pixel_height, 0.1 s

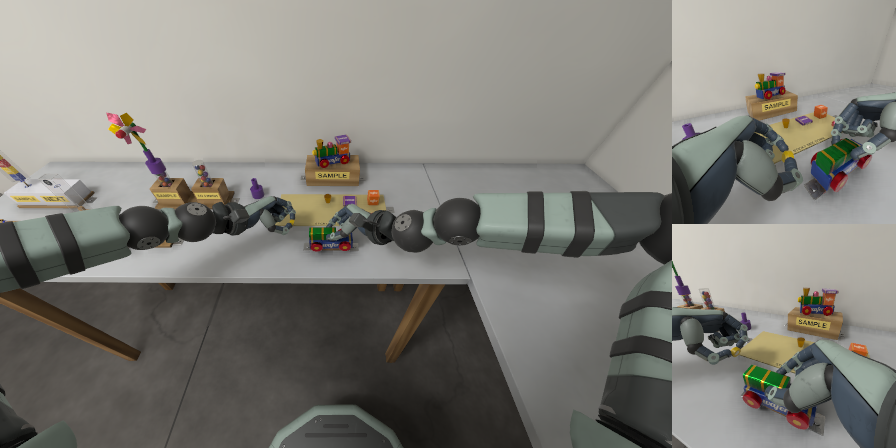R -12 414 365, -75 67 -1, -2 -1 100, 9, tips 12 25 104, 13 54 105, 6 38 52, -8 36 47. L -97 412 387, 77 64 -4, -14 9 -99, 5, tips 15 -26 90, 15 -50 92, 5 -38 54, -8 -35 48. Base. Head 0 47. Camera 473, 0 73 68, 100 0 0

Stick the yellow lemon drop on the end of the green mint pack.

R329230059500500500491t501514496i502485495m500500501r500500500 L294225061495493483495t500497498i501504498m500500500r500500500
